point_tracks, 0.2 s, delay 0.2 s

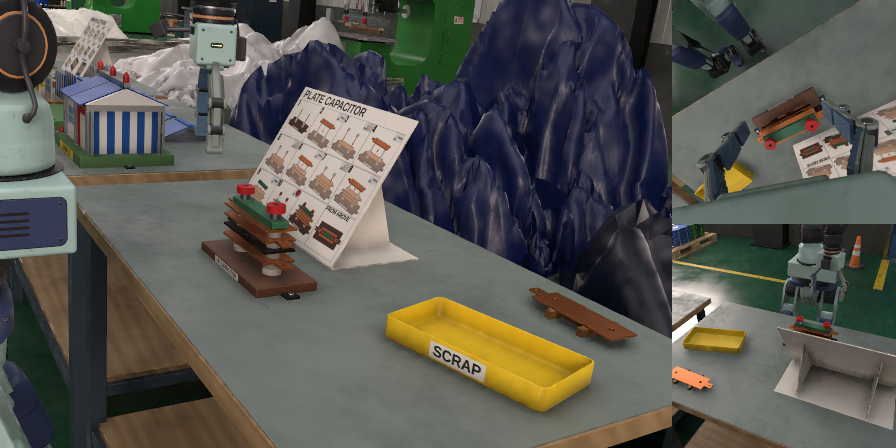R -205 -137 1201, -9 95 29, -29 -31 91, 120. Base. Camera 457, 9 -95 -29
0: (210.5, 62.6, 1.166)
1: (213.8, 147.6, 1.138)
2: (201.9, 129.7, 1.265)
base: (0.000, 0.000, 0.000)

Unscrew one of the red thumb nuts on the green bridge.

0: (225.0, 74.0, 1.194)
1: (205.9, 150.6, 1.196)
2: (236.5, 144.7, 1.262)
